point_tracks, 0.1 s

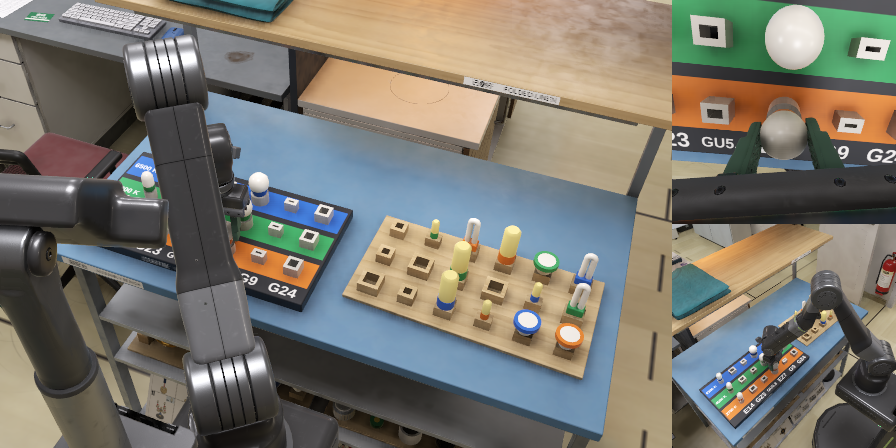R -229 17 1478, -1 71 71, 98 14 -13, 43. Base. Camera 1997, 1 -70 -71
0: (216.3, 187.5, 1.393)
1: (207.8, 229.0, 1.482)
2: (237.3, 233.4, 1.474)
base: (0.000, 0.000, 0.000)

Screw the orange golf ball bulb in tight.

0: (216.5, 187.7, 1.394)
1: (213.2, 225.2, 1.490)
2: (232.5, 237.2, 1.467)
